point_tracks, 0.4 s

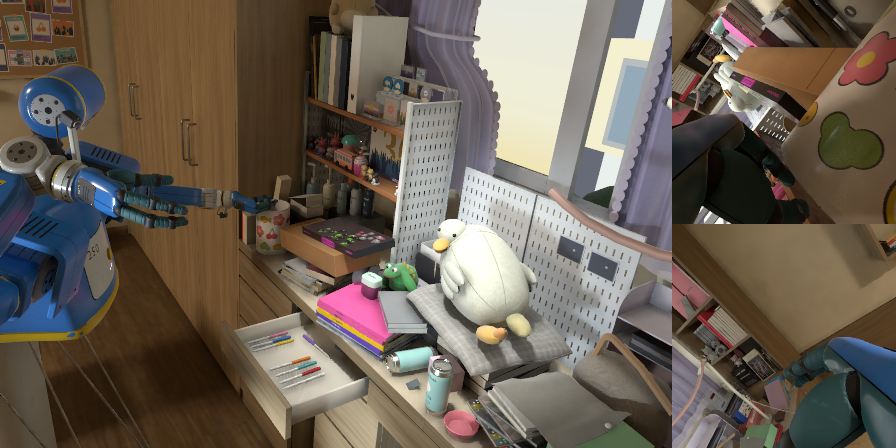R -253 -43 849, 88 4 47, 40 49 -78, 96, tips 15 -12 123, 21 106 124, 4 106 125. L -228 -86 1955, 82 -29 50, -58 -44 69, 7, tips 15 -31 124, 16 -63 126, 7 -43 73. Base. Camera 1034, 6 -92 -39
0: (86.3, 190.1, 0.793)
1: (165.4, 179.2, 0.894)
2: (177.8, 212.9, 0.804)
3: (0.015, -0.012, 0.123)
4: (0.021, 0.106, 0.124)
5: (0.004, 0.106, 0.125)
10: (240.3, 208.0, 1.895)
11: (268.9, 197.2, 1.964)
12: (272.7, 200.3, 1.946)
13: (0.015, -0.031, 0.124)
14: (0.016, -0.063, 0.126)
15: (0.007, -0.043, 0.073)
base: (0.000, 0.000, 0.000)

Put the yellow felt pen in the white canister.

0: (86.2, 190.2, 0.793)
1: (165.3, 179.1, 0.894)
2: (177.7, 212.9, 0.804)
10: (239.6, 196.2, 1.866)
11: (268.9, 185.9, 1.934)
12: (272.1, 188.5, 1.918)
13: (0.015, -0.032, 0.124)
14: (0.016, -0.059, 0.125)
15: (0.006, -0.043, 0.074)
